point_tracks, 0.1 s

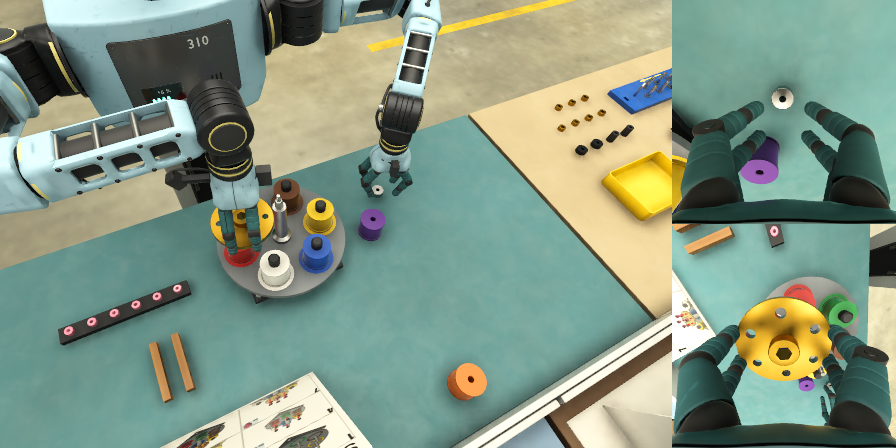R -154 -9 660, -7 53 84, -17 -84 52, 89, tips 19 -53 131, 19 52 132, -19 52 132, -19 -51 133. L 108 -89 925, -7 53 84, 99 -6 12, 41, tips 19 29 131, 19 -29 131, -19 -29 131, -19 29 131. Base. Camera 783, 7 -53 -84
0: (231.8, 171.2, 0.559)
1: (243.9, 246.3, 0.632)
2: (240.9, 191.4, 0.688)
3: (0.019, -0.053, 0.131)
4: (0.019, 0.052, 0.132)
5: (-0.019, 0.052, 0.132)
6: (-0.019, -0.051, 0.133)
10: (391.0, 149.0, 0.824)
11: (394.2, 183.9, 0.929)
12: (368.4, 185.2, 0.922)
13: (0.019, 0.029, 0.131)
14: (0.019, -0.029, 0.131)
15: (-0.019, -0.029, 0.131)
16: (-0.019, 0.029, 0.131)
base: (0.000, 0.000, 0.000)

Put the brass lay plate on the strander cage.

0: (264.7, 139.9, 0.583)
1: (278.4, 210.8, 0.662)
2: (263.0, 168.9, 0.707)
3: (0.018, -0.028, 0.132)
4: (0.020, 0.015, 0.130)
5: (-0.018, 0.015, 0.130)
6: (-0.018, -0.015, 0.131)
10: (391.0, 148.9, 0.824)
11: (394.1, 183.8, 0.929)
12: (368.4, 185.1, 0.922)
14: (0.019, -0.029, 0.132)
